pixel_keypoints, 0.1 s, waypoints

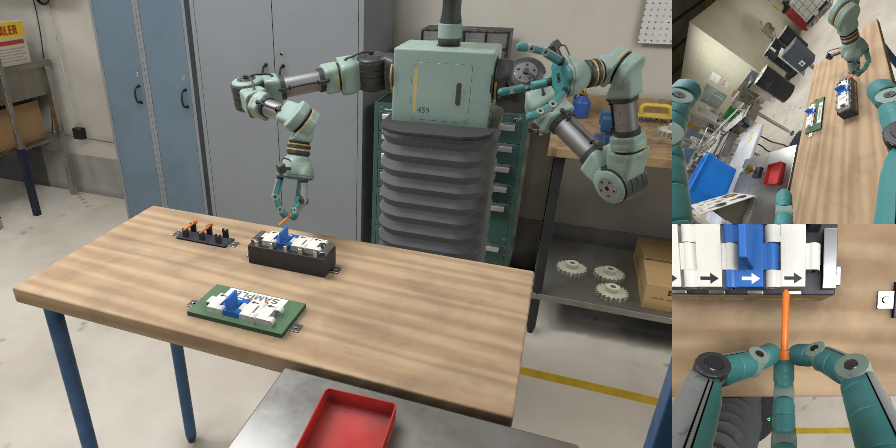R -115 -25 1419, -13 98 12, -64 -17 75, 3, tips 0 -12 146, 10 7 146, -4 2 144. L 394 -298 1200, -98 18 -8, -10 -7 99, 142, tips 0 82 147, 71 -41 147, -71 -41 147. Base. Camera 1571, -1 -90 -43

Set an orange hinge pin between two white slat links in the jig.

R491430490487502490484499486t500508496i491491494m506497497 L733279500666301500698281500 B500500500
